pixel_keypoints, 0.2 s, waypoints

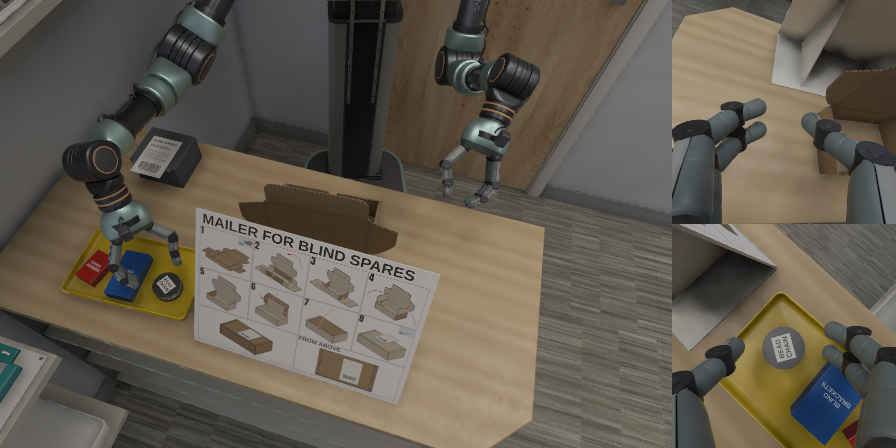R -359 89 894, 26 84 47, -86 43 -28, 70, tips 0 -44 145, 12 43 147, -12 43 147. L 241 -57 877, -37 91 16, -93 -36 -11, 31, tips 0 24 145, 12 -24 146, -12 -23 147. Base. Camera 905, 1 -53 -84

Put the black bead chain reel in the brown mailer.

R293494516341556513301584515t500501500i500500500m500500500 L649368500612449500633461499t500499500i500500500m500501500 B500500500
